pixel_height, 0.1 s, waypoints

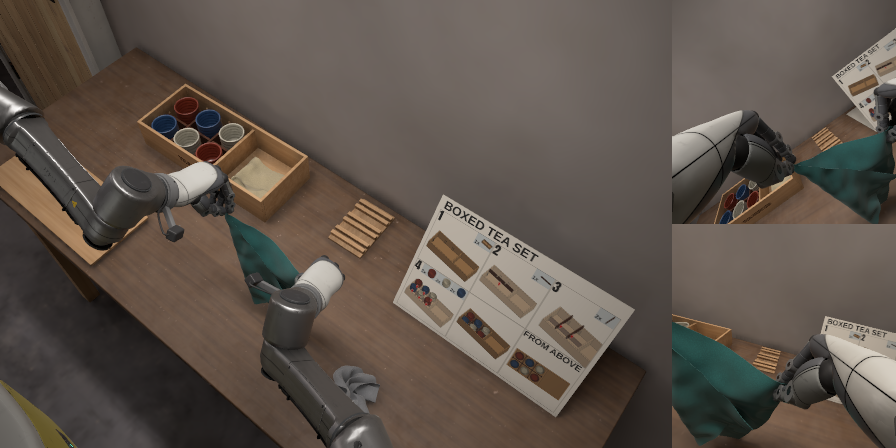R -75 1067 589, -24 91 34, 70 -9 71, 0, tips 17 44 135, 25 54 136, 6 54 136, -11 51 131. L -235 948 684, 13 98 16, -64 21 -74, 0, tips 18 -48 133, 27 -59 136, 6 -51 134, -11 -51 132. Base. Camera 1300, -2 83 56, 100 2 0

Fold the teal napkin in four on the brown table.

R304289256487498487501t502519493i497489496m500494497r500501500 L214215336495500504500t501490496i496511496m500501499r500498500 B500500500
